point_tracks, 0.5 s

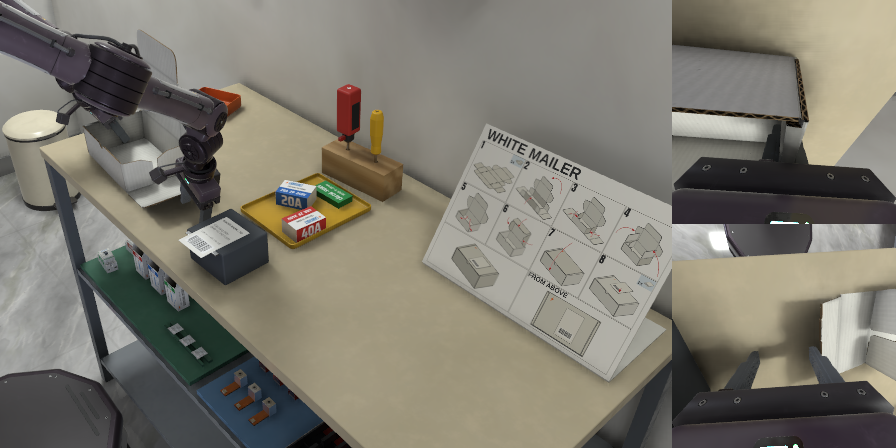R -305 -29 1526, -21 62 75, -57 -70 42, 70. L -545 -225 1805, 32 59 74, -61 -46 64, 9. Base. Camera 886, 1 -82 -58
0: (197.3, 172.0, 1.435)
1: (204.1, 224.3, 1.507)
2: (183.8, 195.2, 1.545)
10: (94.7, 101.3, 1.717)
11: (119.4, 132.8, 1.815)
12: (124.2, 137.2, 1.796)
base: (0.000, 0.000, 0.000)

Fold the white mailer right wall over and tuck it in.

0: (191.3, 160.6, 1.440)
1: (190.7, 204.5, 1.532)
2: (171.8, 170.0, 1.550)
10: (94.3, 104.0, 1.719)
11: (119.7, 135.3, 1.816)
12: (124.0, 139.3, 1.799)
base: (0.000, 0.000, 0.001)
